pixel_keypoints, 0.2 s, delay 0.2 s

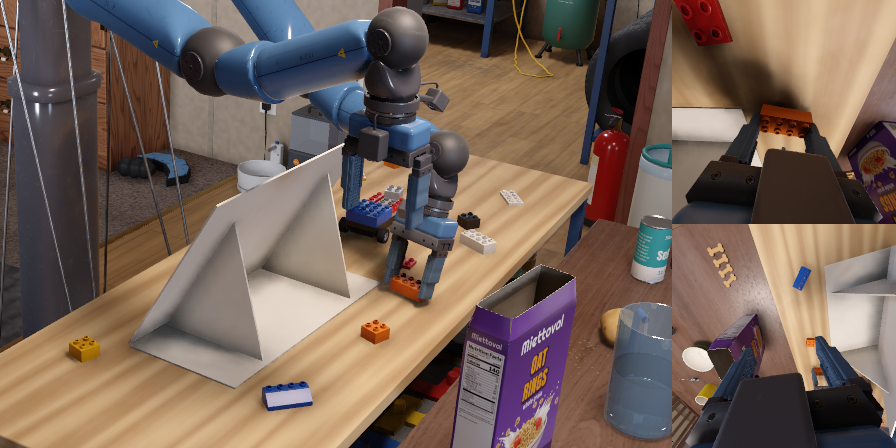R 60 -20 1431, -7 92 39, -82 -28 50, 86. L 119 98 1823, -25 95 19, 73 32 -60, 63. Base. Camera 1687, 7 -92 -39

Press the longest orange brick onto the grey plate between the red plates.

R553342500 L609450513610564515572545508 B500500500
